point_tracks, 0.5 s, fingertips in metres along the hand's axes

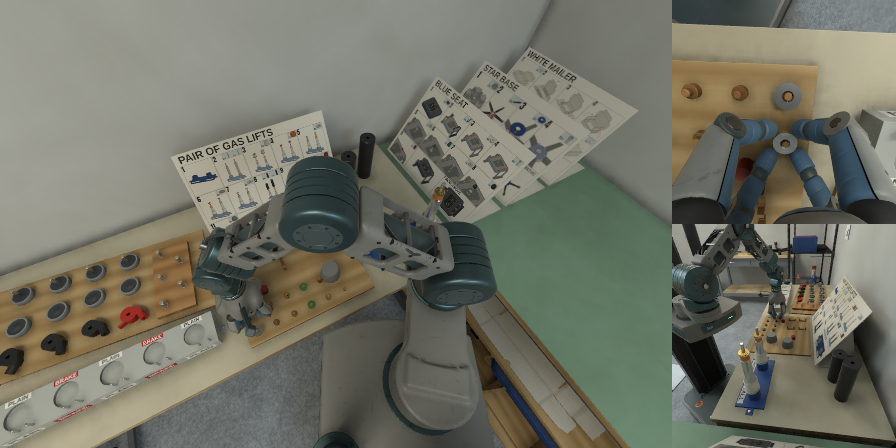R -222 225 761, 0 55 84, -96 -23 15, 29, tips 0 -24 158, 24 0 157, 0 24 158, -24 0 158. Base. Head 1 57. Camera 788, 0 -55 -84
0: (236.8, 293.2, 0.661)
1: (258.6, 311.7, 0.757)
2: (241.3, 306.5, 0.765)
3 thumb: (0.000, -0.024, 0.158)
4 index: (0.024, 0.000, 0.157)
5 middle: (0.000, 0.024, 0.158)
6 ring: (-0.024, 0.000, 0.158)
base: (0.000, 0.000, 0.000)
head: (0.018, 0.993)

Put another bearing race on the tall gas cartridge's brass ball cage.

0: (236.7, 293.2, 0.661)
1: (254.8, 310.7, 0.759)
2: (244.6, 307.6, 0.764)
3 thumb: (0.000, -0.016, 0.155)
4 index: (0.015, 0.000, 0.154)
5 middle: (0.000, 0.014, 0.154)
6 ring: (-0.015, 0.000, 0.154)
head: (0.016, 0.993)
